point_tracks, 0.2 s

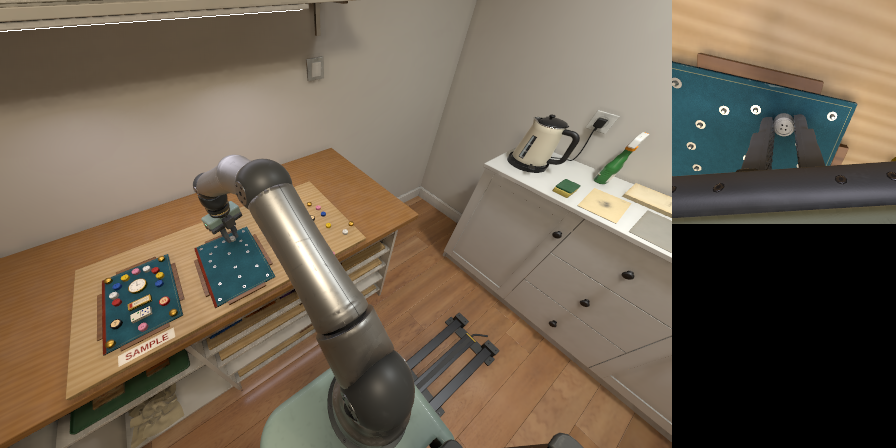R -371 45 877, 0 70 72, 62 -56 55, 19. Base. Camera 700, 0 -70 -72
0: (219.1, 210.9, 0.791)
1: (225.7, 239.0, 0.866)
2: (235.1, 232.5, 0.888)
base: (0.000, 0.000, 0.000)

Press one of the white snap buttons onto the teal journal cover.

0: (219.6, 211.7, 0.794)
1: (224.2, 241.0, 0.865)
2: (237.2, 232.0, 0.895)
